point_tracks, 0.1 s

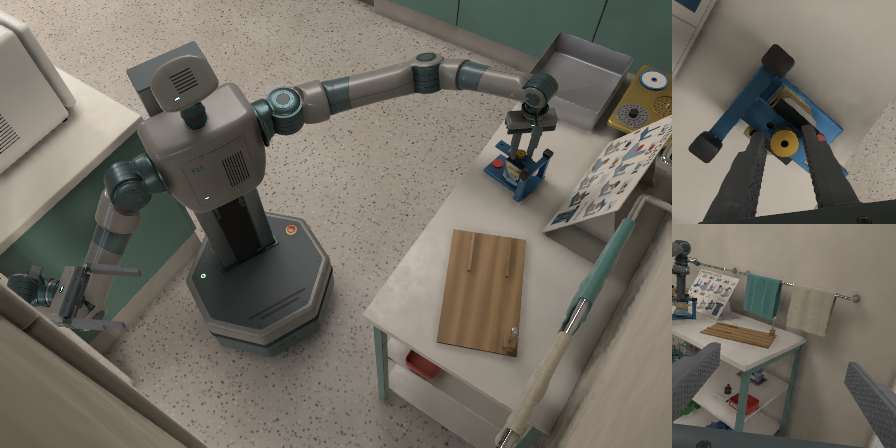R -499 178 1421, 100 7 -4, -8 83 -55, 128. L 547 -209 1753, 8 52 85, -100 8 4, 37. Base. Camera 1551, -8 -53 -85
0: (77.4, 293.7, 1.426)
1: (134.6, 270.2, 1.462)
2: (117.8, 326.0, 1.381)
10: (528.5, 125.2, 1.652)
11: (510.7, 153.0, 1.755)
12: (530.3, 151.4, 1.752)
base: (0.000, 0.000, 0.000)

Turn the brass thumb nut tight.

0: (77.3, 293.8, 1.427)
1: (134.5, 270.2, 1.462)
2: (117.7, 326.1, 1.381)
10: (528.6, 125.5, 1.652)
11: (513.8, 157.4, 1.746)
12: (527.4, 147.2, 1.761)
